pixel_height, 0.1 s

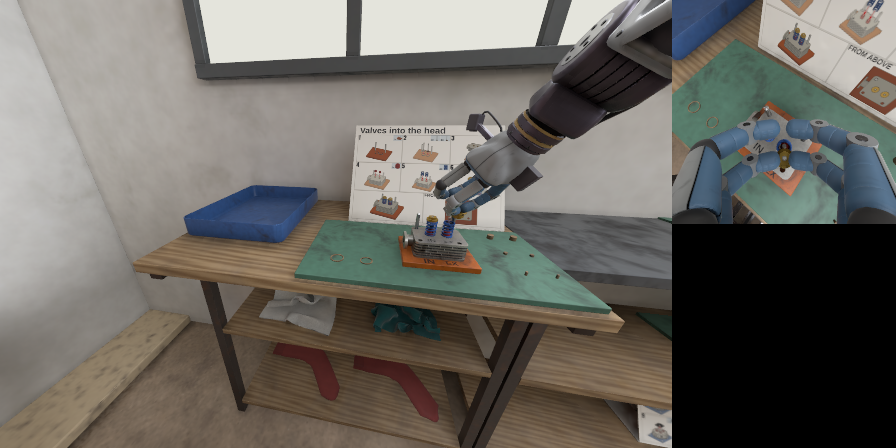R 221 137 412, -28 80 54, 89 0 46, 5, tips 19 -11 131, 18 10 131, -18 12 131, -18 -12 131. Base. Camera 261, 0 40 92, 100 0 0

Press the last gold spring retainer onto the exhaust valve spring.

R447203123500500500501i500500500m500491495r500509495 B500500500
